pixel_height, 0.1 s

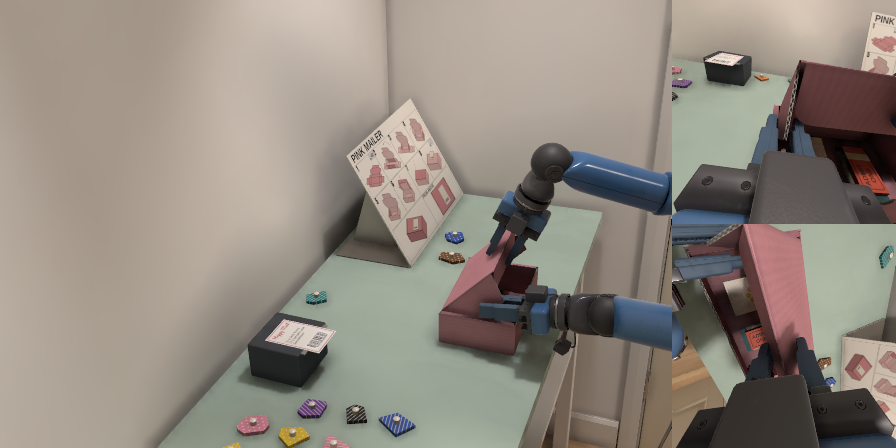R 286 812 1432, -35 92 16, -84 -39 38, 31. L 244 868 1323, -89 14 42, 43 2 90, 18. Base. Camera 964, -3 45 89, 100 6 0

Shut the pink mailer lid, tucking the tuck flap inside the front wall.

R500252151500500500499 L505307100500500500500 B500500500
